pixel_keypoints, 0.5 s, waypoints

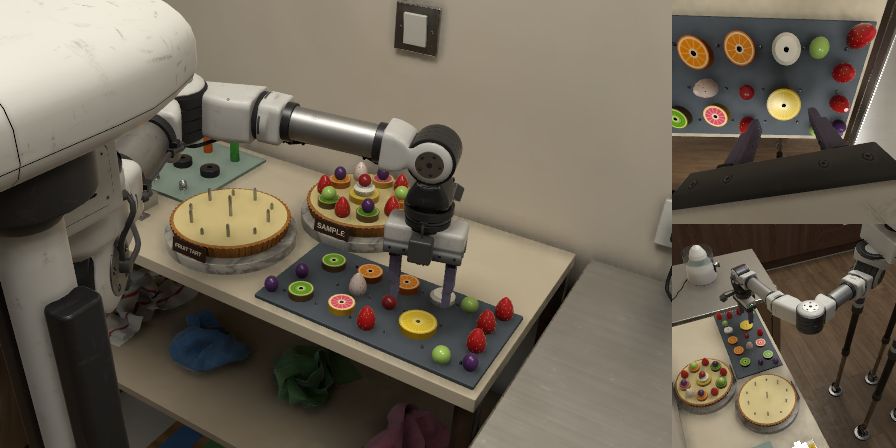R 123 101 1115, -3 86 51, 95 18 -25, 65. Base. Camera 729, 3 -86 -51

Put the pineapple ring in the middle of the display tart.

R587540526553631524608649525 B500500500
